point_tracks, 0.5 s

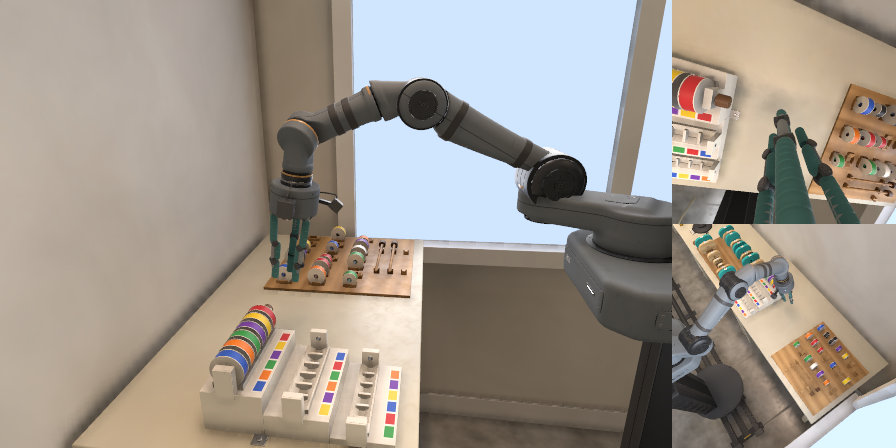R -106 101 1006, -13 93 35, -75 -32 58, 36. Base. Camera 556, -3 -95 -32
0: (291.4, 218.3, 0.963)
1: (295.2, 274.6, 0.989)
2: (277.5, 264.8, 1.022)
base: (0.000, 0.000, 0.000)

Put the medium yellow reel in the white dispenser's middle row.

0: (315.9, 211.9, 1.084)
1: (319.7, 265.0, 1.102)
2: (294.3, 249.8, 1.151)
